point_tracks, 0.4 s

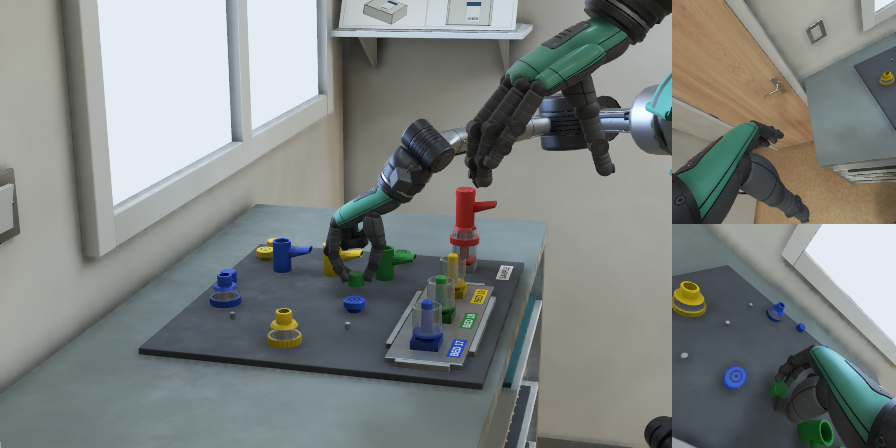R 31 72 1570, 2 96 29, -96 -6 26, 18, tips 15 30 124, 24 63 126, 6 63 125, -10 41 64, -21 39 58. L 187 -52 949, 3 96 28, 99 -5 10, 96, tips 15 12 123, 21 -106 124, 4 -106 125, -13 -107 122, -28 -104 102. Base. Camera 553, -2 -96 -28
0: (354.6, 193.9, 1.536)
1: (367.9, 272.0, 1.565)
2: (343.3, 270.1, 1.575)
3: (0.015, 0.030, 0.124)
4: (0.024, 0.063, 0.126)
5: (0.006, 0.063, 0.125)
6: (-0.010, 0.041, 0.064)
7: (-0.021, 0.039, 0.058)
10: (544.9, 31.7, 0.916)
11: (602.7, 162.2, 0.955)
12: (478.1, 168.5, 0.943)
13: (0.015, 0.012, 0.123)
14: (0.021, -0.106, 0.124)
15: (0.004, -0.106, 0.125)
16: (-0.013, -0.107, 0.122)
17: (-0.028, -0.104, 0.102)
base: (0.000, 0.000, 0.000)

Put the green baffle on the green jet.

0: (381.7, 143.3, 1.473)
1: (389.6, 225.0, 1.507)
2: (374.0, 224.9, 1.508)
3: (0.017, 0.043, 0.121)
4: (0.023, 0.055, 0.124)
5: (0.006, 0.057, 0.123)
6: (-0.010, 0.040, 0.059)
7: (-0.021, 0.039, 0.054)
10: (545.4, 31.5, 0.915)
11: (603.1, 162.1, 0.955)
12: (478.6, 168.4, 0.943)
